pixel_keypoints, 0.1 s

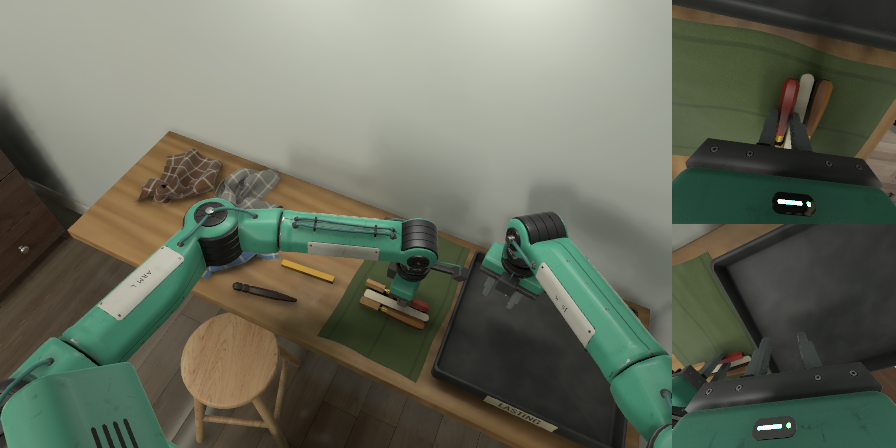R 327 143 919, 0 60 80, 81 47 -35, 40. L 151 159 1007, 1 59 81, -44 72 -53, 19. Base. Camera 927, 0 -60 -80

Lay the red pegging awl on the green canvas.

R681558500 L574564500565612505569601495 B500500500
